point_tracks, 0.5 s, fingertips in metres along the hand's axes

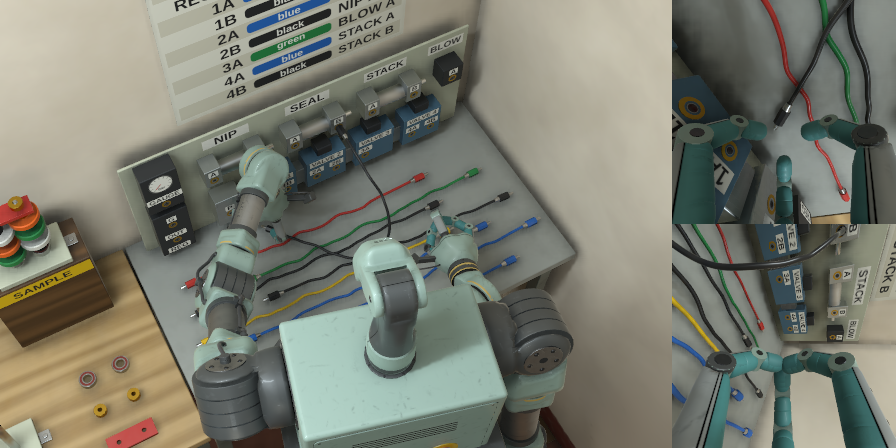R 210 -13 1894, -21 -66 72, 55 -69 -48, 0, tips 0 -9 133, 5 2 132, -8 2 133. L -148 -1 1994, -4 44 90, 54 77 -36, 41, tips 0 29 132, 25 -14 133, -25 -14 133. Base. Camera 1761, -1 -51 -86
0: (456.0, 257.3, 1.808)
1: (435.1, 220.2, 1.899)
2: (440.9, 213.4, 1.889)
3 thumb: (0.000, -0.009, 0.133)
4 index: (0.005, 0.002, 0.132)
5 middle: (-0.008, 0.002, 0.133)
10: (264.6, 196.3, 1.887)
11: (273.5, 233.5, 1.983)
12: (258.9, 211.7, 2.005)
13 thumb: (0.000, 0.029, 0.132)
14 index: (0.025, -0.014, 0.133)
15 middle: (-0.025, -0.014, 0.133)
base: (0.000, 0.000, 0.000)

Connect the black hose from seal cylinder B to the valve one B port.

0: (453.4, 261.5, 1.791)
1: (425.3, 226.2, 1.881)
2: (436.2, 212.6, 1.862)
3 thumb: (0.000, -0.021, 0.134)
4 index: (0.019, 0.009, 0.132)
5 middle: (-0.020, 0.009, 0.133)
10: (265.3, 199.0, 1.894)
11: (270.8, 230.7, 1.996)
12: (262.6, 217.6, 2.009)
13 thumb: (0.000, 0.017, 0.132)
14 index: (0.014, -0.008, 0.133)
15 middle: (-0.014, -0.008, 0.133)
